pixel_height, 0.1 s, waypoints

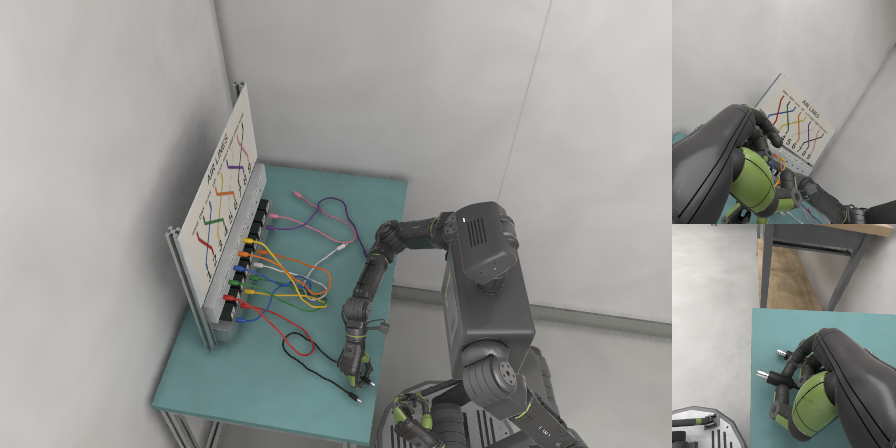R 58 1725 835, 36 90 -25, -57 -1 -82, 2, tips 18 34 106, 18 57 108, 6 44 65, -10 41 57, -21 40 52. L 161 1497 693, -8 -9 99, 87 49 11, 17, tips 17 -25 106, 17 -69 108, 6 -44 75, -10 -40 66, -21 -39 59. Base. Camera 1746, -1 77 64, 100 2 0

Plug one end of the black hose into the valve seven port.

R364376049500500500498t501511494i502489494m500501498r500501499l501500500 L409392249501500500501t500500500i500500500m500500500l500500499
